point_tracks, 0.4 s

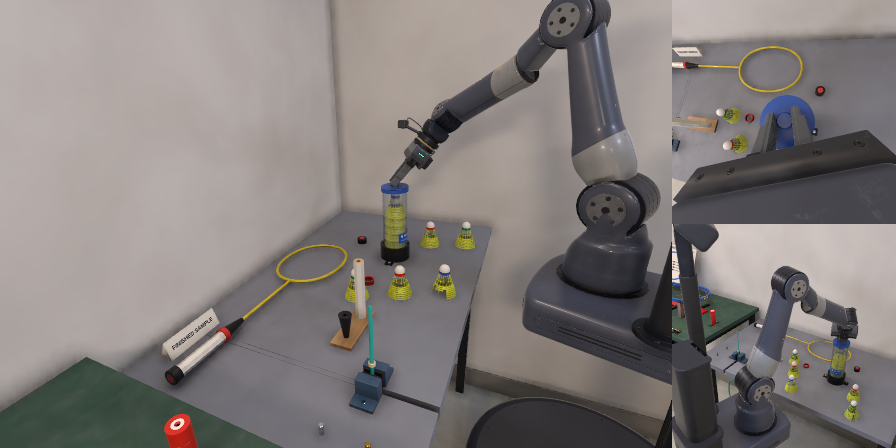R 170 -125 1066, -58 73 35, 9 -37 93, 22. Base. Camera 526, -6 -93 -36
0: (421.2, 146.5, 1.024)
1: (394.1, 181.7, 1.047)
2: (393.3, 177.9, 1.086)
base: (0.000, 0.000, 0.000)

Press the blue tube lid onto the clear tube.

0: (421.6, 150.2, 1.028)
1: (394.6, 185.9, 1.044)
2: (393.6, 180.9, 1.095)
